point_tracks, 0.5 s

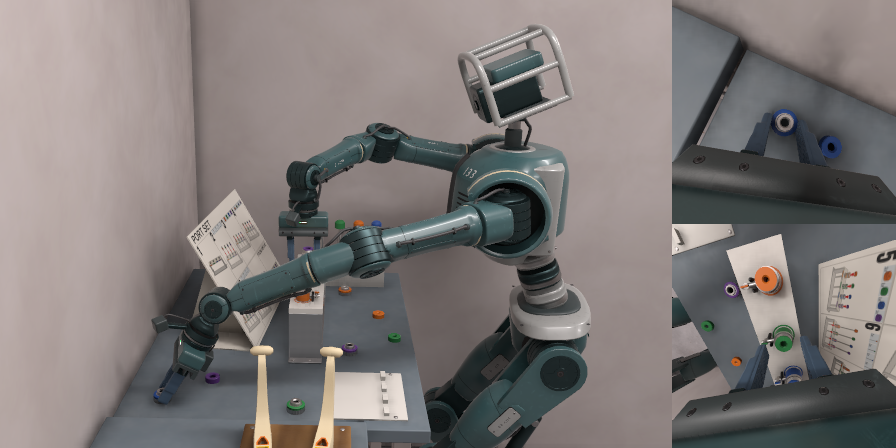R -74 92 1693, 0 96 29, -100 -1 1, 45. L -335 329 1444, -52 83 18, -17 -31 93, 34. Base. Camera 1525, 2 -96 -29
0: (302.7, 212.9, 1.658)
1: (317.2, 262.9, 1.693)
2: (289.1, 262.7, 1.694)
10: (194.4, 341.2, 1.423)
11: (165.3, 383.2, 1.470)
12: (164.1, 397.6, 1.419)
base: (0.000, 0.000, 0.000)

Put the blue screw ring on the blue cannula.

0: (296.3, 176.7, 1.742)
1: (310.2, 225.0, 1.777)
2: (283.5, 224.8, 1.778)
10: (197.5, 326.3, 1.421)
11: (168.2, 370.2, 1.463)
12: (167.3, 381.3, 1.423)
